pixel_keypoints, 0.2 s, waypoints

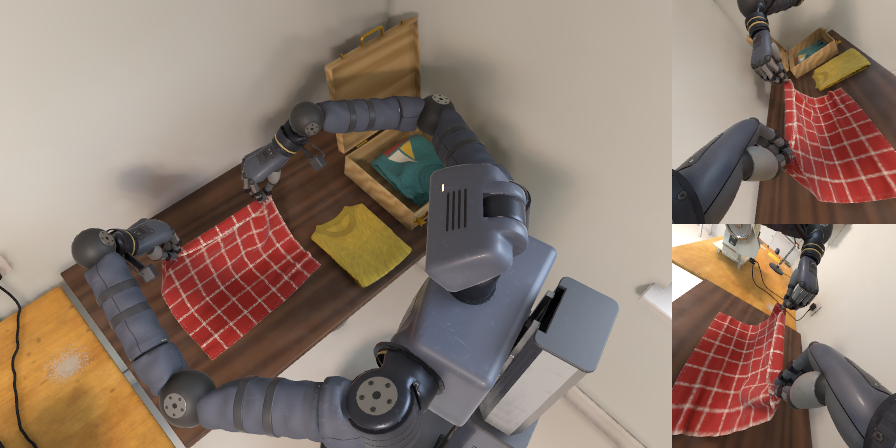R -171 -63 1334, -12 60 79, -89 30 -36, 0, tips 14 41 125, 20 52 126, 4 47 125, -13 47 122, -27 49 109. L -357 71 1234, 1 50 86, -52 74 -43, 0, tips 20 -54 120, 22 -61 126, 7 -46 124, -12 -49 122, -28 -52 109. Base. Camera 1266, 4 -57 -82

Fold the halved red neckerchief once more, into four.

R423404508428455509417459507t503519492i499487495m501495497r500500500l500501500 L315505509327553508333542508t500475483i498521491m499507496r500500500l501500500
